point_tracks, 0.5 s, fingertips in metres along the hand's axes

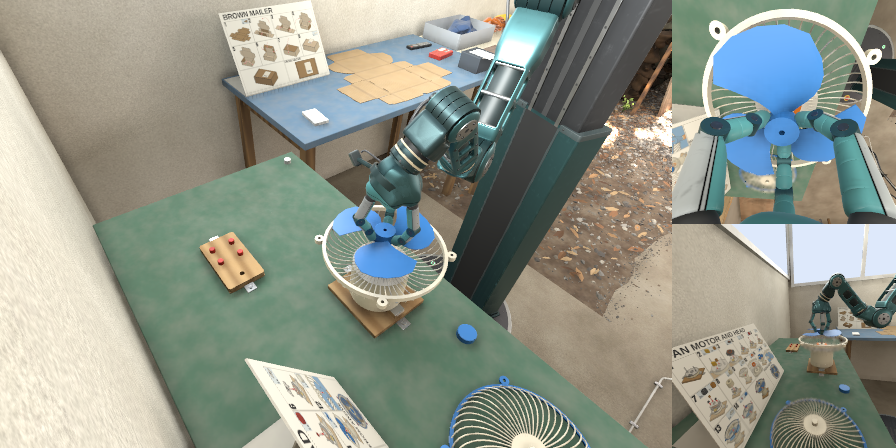R 94 14 700, -5 72 70, 96 -16 23, 32, tips 0 -27 152, 20 11 152, -21 12 152. Base. Camera 1479, 5 -72 -69
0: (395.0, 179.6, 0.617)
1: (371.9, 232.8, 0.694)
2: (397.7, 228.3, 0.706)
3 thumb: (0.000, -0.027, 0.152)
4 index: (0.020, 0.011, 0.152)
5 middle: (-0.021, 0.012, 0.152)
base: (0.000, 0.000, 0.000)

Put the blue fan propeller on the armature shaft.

0: (399.7, 179.0, 0.622)
1: (379.5, 231.2, 0.701)
2: (398.0, 228.4, 0.709)
3 thumb: (0.000, -0.016, 0.147)
4 index: (0.009, 0.002, 0.146)
5 middle: (-0.009, 0.003, 0.147)
base: (0.000, 0.000, 0.001)
